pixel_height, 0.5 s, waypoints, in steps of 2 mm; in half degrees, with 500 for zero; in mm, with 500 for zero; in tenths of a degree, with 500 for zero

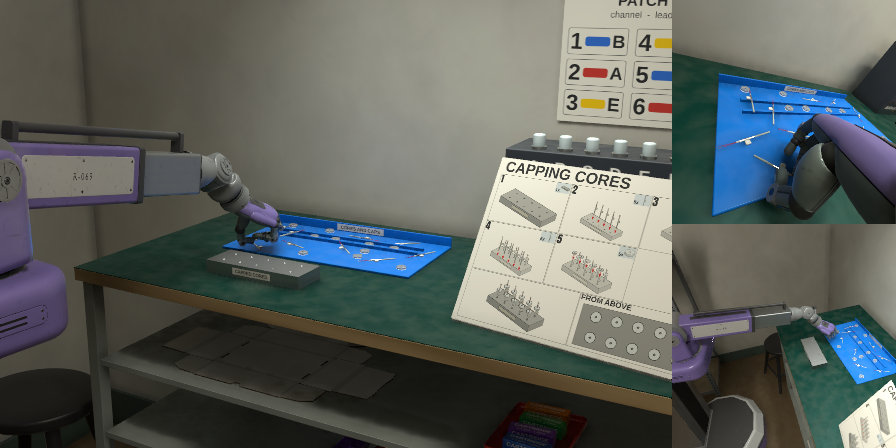R -169 528 1793, -8 96 27, 93 -3 38, 5, tips 17 30 104, 18 66 105, 7 36 87, -9 31 78, -18 32 70. Base. Camera 1341, 0 26 97, 100 0 0

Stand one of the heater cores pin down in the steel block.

R258249401500500500501t500500500i500500500m500500500r500500500l501500500
